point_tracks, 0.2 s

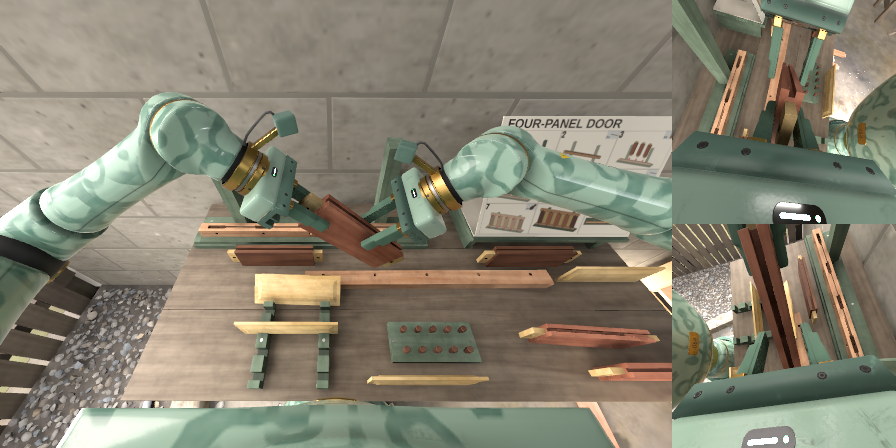R 58 12 414, -71 44 55, 0 -78 63, 46. L -25 -13 384, 71 44 55, 0 78 -63, 24. Base. Head 0 51. Camera 600, 0 -62 -78
0: (429.4, 195.8, 0.348)
1: (369.0, 244.9, 0.394)
2: (365.8, 215.8, 0.435)
10: (255.4, 175.5, 0.317)
11: (319.3, 225.8, 0.370)
12: (320.3, 205.8, 0.398)
base: (0.000, 0.000, 0.000)
head: (-0.001, 0.898)

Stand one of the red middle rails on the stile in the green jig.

0: (455.3, 186.0, 0.329)
1: (389.9, 239.6, 0.377)
2: (384.6, 209.8, 0.418)
10: (248.0, 169.3, 0.311)
11: (312.1, 220.2, 0.370)
12: (313.2, 205.0, 0.391)
head: (-0.004, 0.896)
